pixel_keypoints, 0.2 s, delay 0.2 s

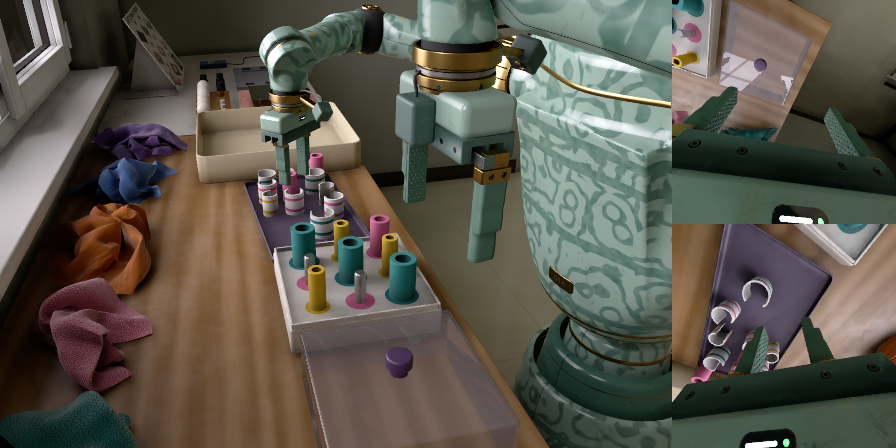R -76 -92 1055, 2 88 47, -55 40 -73, 43. L 98 -8 527, 2 88 47, 34 44 -83, 110. Base. Camera 552, -2 -88 -47

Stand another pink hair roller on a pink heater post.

R449310591462391585443407589 L617289500647536500575445500 B500500500
